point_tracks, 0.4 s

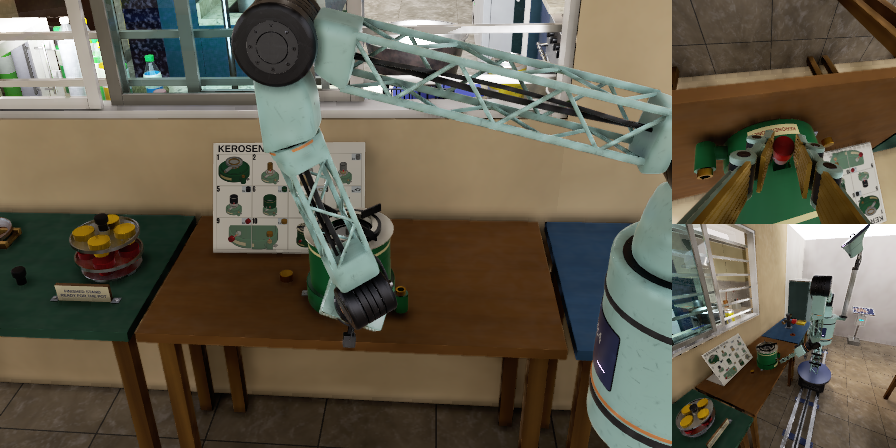R 16 183 1599, -11 16 98, -95 -31 -5, 29. Base. Camera 1041, -5 -87 -50
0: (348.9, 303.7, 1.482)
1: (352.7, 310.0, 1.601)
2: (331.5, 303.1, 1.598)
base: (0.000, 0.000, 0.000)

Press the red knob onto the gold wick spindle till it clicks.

0: (349.6, 300.1, 1.491)
1: (351.3, 306.4, 1.609)
2: (334.4, 300.9, 1.608)
